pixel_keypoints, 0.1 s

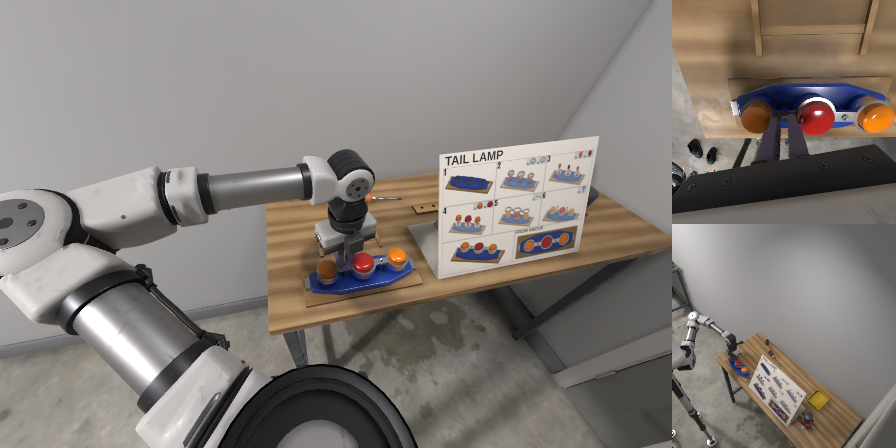R 18 81 543, -1 70 71, 91 -29 29, 12. Base. Camera 533, 0 -70 -71

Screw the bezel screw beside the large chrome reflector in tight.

R509496501503559492512546508 B500500500
